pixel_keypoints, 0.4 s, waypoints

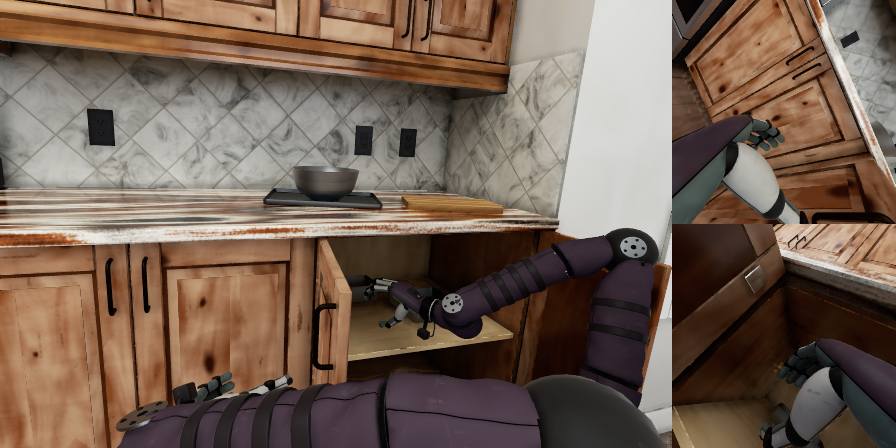R 110 238 1085, -60 46 65, -47 -87 18, 65, tips 15 2 139, 21 82 140, 4 82 141, -12 83 136, -28 85 121. L -129 247 615, 52 -17 84, 81 -22 -55, 114, tips 15 24 137, 21 -109 141, 4 -109 141, -13 -110 136, -28 -111 118. Camera 610, 5 -98 -21

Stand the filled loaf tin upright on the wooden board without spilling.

R562614604541655592525615589t500500500i500501500r500500500l500501500 L354801499449733499390733499
